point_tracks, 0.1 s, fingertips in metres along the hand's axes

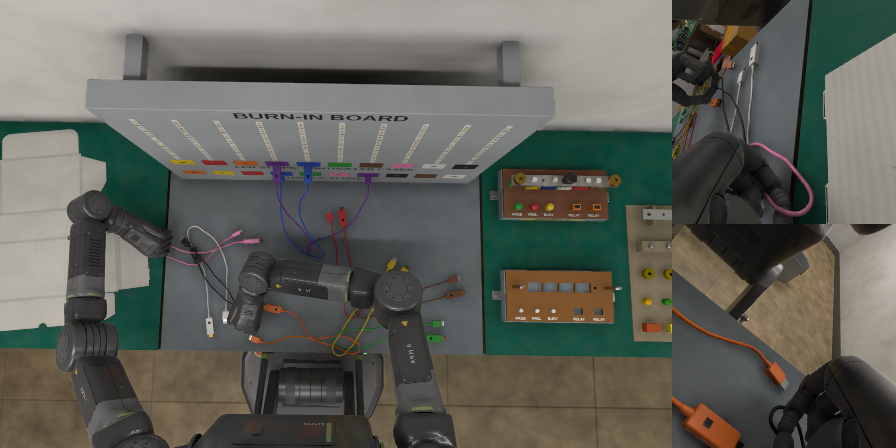R -213 225 1235, -21 9 97, -18 97 -13, 0, tips 18 39 106, 19 51 108, 6 45 62, -10 43 56, -22 42 51. L -441 39 1274, 26 -9 96, -63 -77 10, 0, tips 16 -42 107, 19 -51 108, 7 -45 63, -10 -43 56, -22 -42 51. Base. Camera 1275, 1 -13 -99
0: (252.4, 317.6, 1.118)
1: (250.8, 308.9, 1.237)
2: (249.2, 316.9, 1.234)
3 thumb: (0.018, 0.039, 0.106)
4 index: (0.019, 0.051, 0.108)
5 middle: (0.006, 0.045, 0.062)
6 ring: (-0.010, 0.043, 0.056)
7 little: (-0.022, 0.042, 0.051)
10: (133.9, 244.1, 1.159)
11: (161.9, 234.9, 1.275)
12: (166.5, 240.9, 1.273)
13 thumb: (0.016, -0.042, 0.107)
14 index: (0.019, -0.051, 0.108)
15 middle: (0.007, -0.045, 0.063)
16 ring: (-0.010, -0.043, 0.056)
17 little: (-0.022, -0.042, 0.051)
base: (0.000, 0.000, 0.000)

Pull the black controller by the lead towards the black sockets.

0: (249.1, 316.1, 1.096)
1: (247.8, 307.5, 1.214)
2: (246.1, 315.6, 1.212)
3 thumb: (0.018, 0.047, 0.102)
4 index: (0.020, 0.045, 0.104)
7 little: (-0.021, 0.041, 0.051)
10: (133.9, 244.1, 1.159)
11: (162.0, 234.9, 1.275)
12: (166.6, 240.9, 1.273)
13 thumb: (0.020, -0.055, 0.098)
14 index: (0.023, -0.038, 0.099)
17 little: (-0.021, -0.041, 0.052)
